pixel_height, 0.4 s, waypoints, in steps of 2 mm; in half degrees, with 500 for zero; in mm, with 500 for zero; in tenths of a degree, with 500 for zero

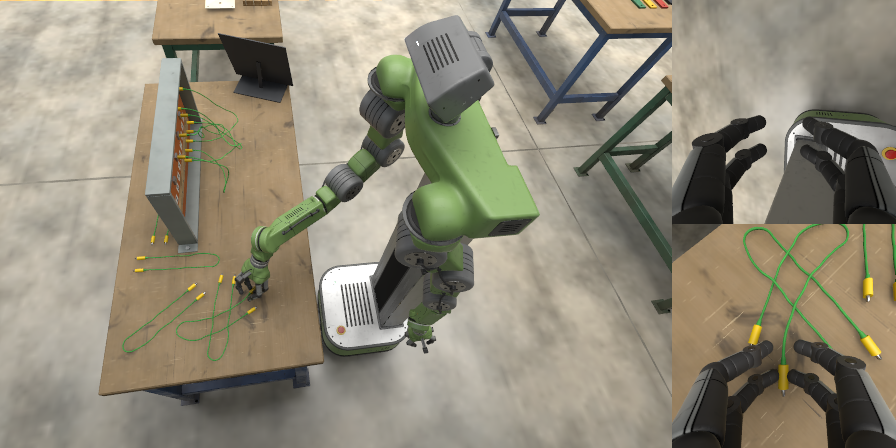R -203 1233 415, -28 89 -37, -81 0 59, 22, tips 18 -19 146, 18 19 146, -18 11 144, -18 -14 145. L 485 1542 329, 28 96 -7, -95 27 -14, 40, tips 18 28 147, 18 -28 147, -18 -28 147, -18 28 147. Base. Camera 2112, 7 87 49, 100 -8 0

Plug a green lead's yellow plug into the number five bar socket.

R258278441500437499501t500500500i500500500m500496498r500503499 L419338286500500500501t500500500i500500500m500500500r500500500 B500500500
